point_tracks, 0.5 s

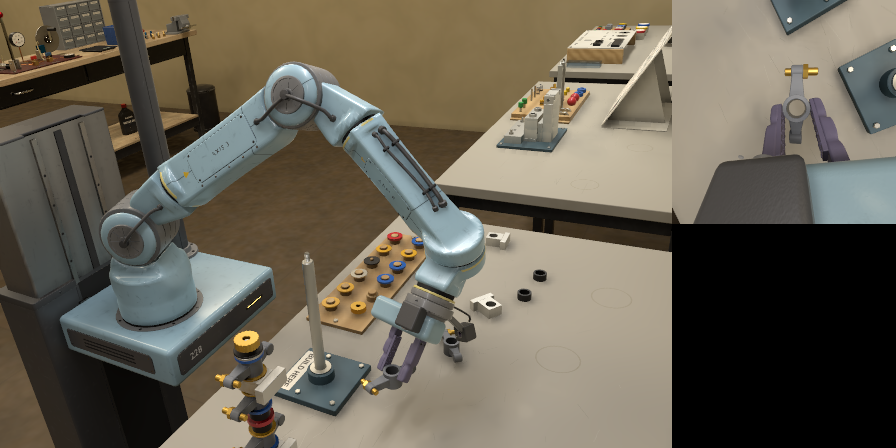R 93 208 871, -39 92 -5, -69 -26 67, 26. Base. Camera 666, -9 -90 -43
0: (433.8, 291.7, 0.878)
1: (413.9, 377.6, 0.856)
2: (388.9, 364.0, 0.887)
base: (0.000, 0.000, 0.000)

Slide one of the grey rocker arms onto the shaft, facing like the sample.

0: (392.5, 216.2, 0.879)
1: (380.0, 300.9, 0.852)
2: (357.0, 294.4, 0.872)
